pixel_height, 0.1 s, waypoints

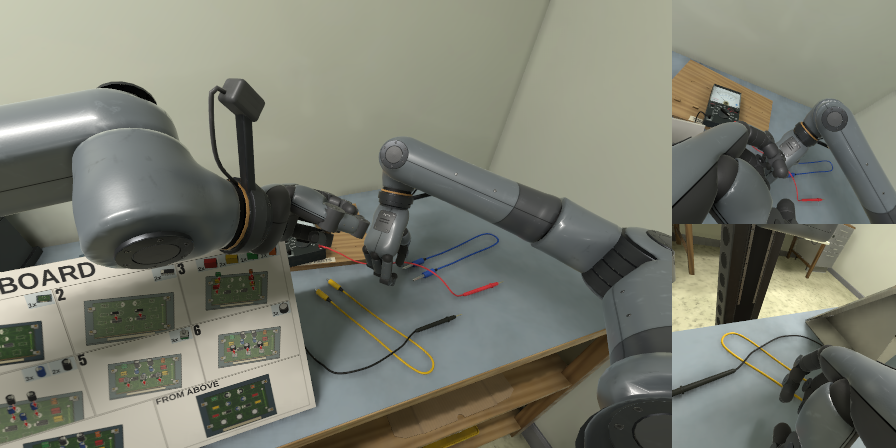R 119 447 401, 24 97 1, -61 16 -78, 10, tips 17 28 108, 26 65 108, 6 44 75, -13 41 67. L 28 220 277, 92 38 9, 27 -44 -86, 11, tips 18 -27 108, 26 -65 109, 6 -44 75, -13 -40 67. Base. Head -18 39. Camera 518, 0 63 78, 100 0 0

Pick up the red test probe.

R423272066494476490500t500500500i500500500m500500500r500500500 L381265230503500518501t500500500i500500500m500500500r500500500 B500500500 E496500
